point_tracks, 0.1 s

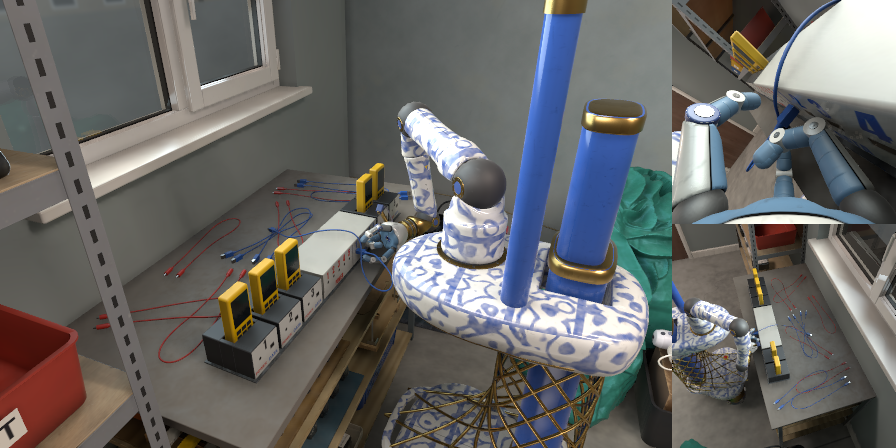R 77 72 1333, -82 34 -46, -7 74 67, 38, tips 0 -38 144, -18 -10 95, -20 12 147. Base. Camera 1501, -4 -88 -47
0: (394.3, 233.6, 1.388)
1: (363.3, 241.1, 1.313)
2: (361.0, 255.5, 1.352)
3: (0.000, -0.038, 0.144)
4: (-0.018, -0.010, 0.095)
5: (-0.020, 0.012, 0.147)
base: (0.000, 0.000, 0.000)

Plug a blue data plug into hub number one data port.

0: (394.2, 233.7, 1.388)
1: (363.1, 241.5, 1.314)
2: (360.9, 255.1, 1.351)
3: (0.000, -0.042, 0.144)
5: (-0.005, 0.014, 0.148)
